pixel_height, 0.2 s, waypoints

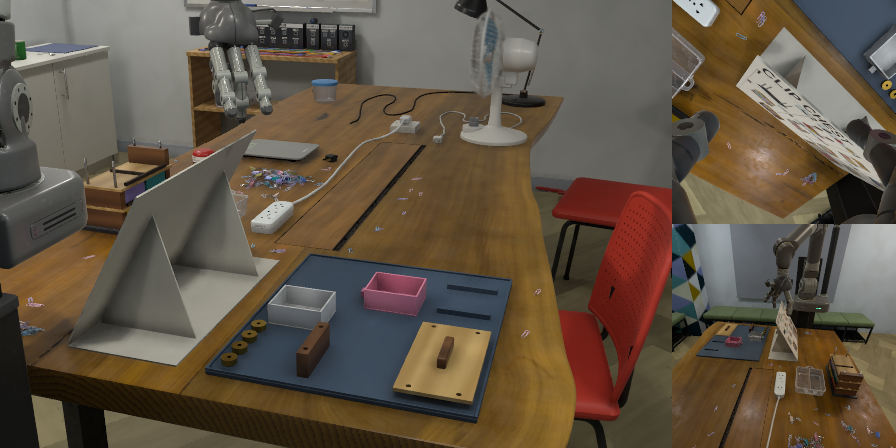R -189 281 1372, 0 100 0, 37 0 -93, 116, tips 0 -71 176, 30 124 157, 0 68 178, -30 125 157. Base. Camera 609, 0 35 94, 100 0 0

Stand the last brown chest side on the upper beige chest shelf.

R240108326499511500501t500500500i500499501m500501500r500499500 B500500500
